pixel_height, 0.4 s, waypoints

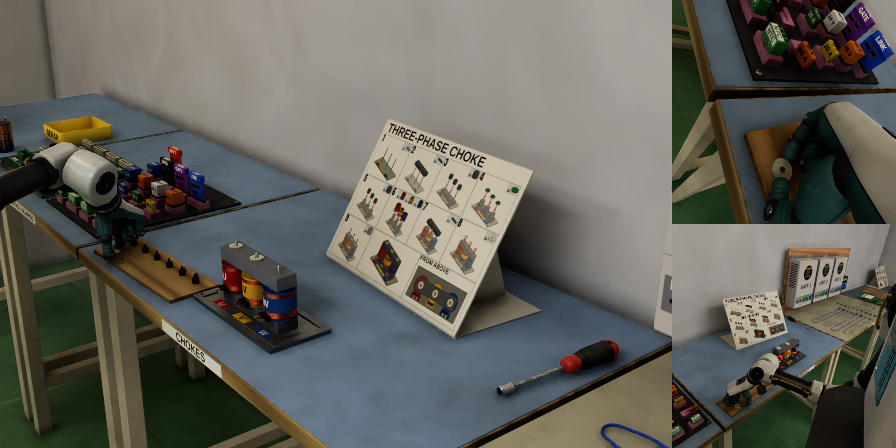R -435 660 1590, 0 100 0, 14 0 99, 9, tips 17 29 106, 18 62 108, 6 44 74, -10 40 66, -21 39 60. Base. Camera 663, 0 35 94, 100 1 0

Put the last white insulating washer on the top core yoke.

R115254003500500500496t501503498i501496498m500500498r500500498l500500498 B500500500
